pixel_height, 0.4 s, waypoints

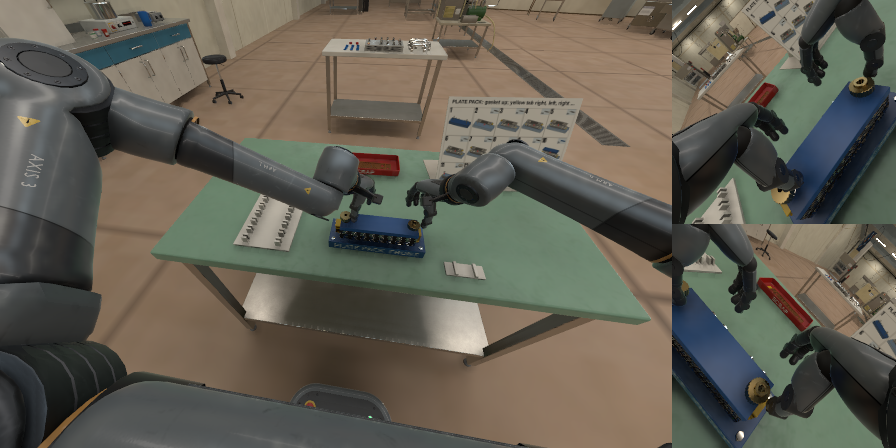R 225 444 428, -1 100 3, -15 -3 99, 64, tips 15 7 123, 27 88 124, 6 88 124, -16 88 121. L 65 443 443, 0 100 2, -48 2 -88, 62, tips 19 -9 124, 27 -88 125, 6 -88 125, -16 -88 121. Base. Camera 542, 0 75 66, 100 0 0

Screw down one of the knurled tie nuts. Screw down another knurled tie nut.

R404214100500500500502t501498500i500500500m500500500r500500500 L345205099500499500504t497504500i500500500m500500500r500500500 B500500500
